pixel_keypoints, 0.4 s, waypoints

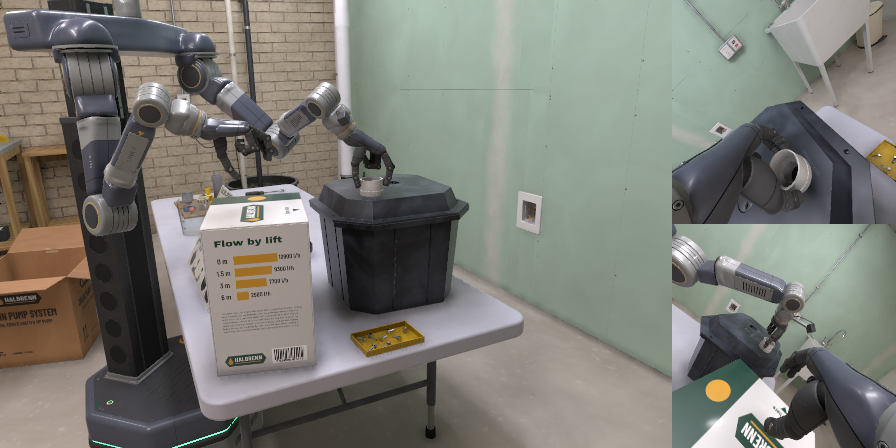R -188 -131 1092, 42 81 42, 81 -54 24, 67, tips 15 6 125, 24 88 125, 7 87 125, -10 40 66, -21 39 59. L 92 -109 1264, 5 96 27, -98 10 -18, 57, tips 15 -10 125, 24 -83 125, 6 -82 126, -10 -40 66, -21 -39 59. Base. Camera 1107, -4 -96 -28

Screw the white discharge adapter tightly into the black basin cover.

R387338500397426499432394501t501499499i500500501m499500500r500500500l500500500 L533365500524437501545434500t500495500i499505500m500506500r500500500l500500500 B500500500
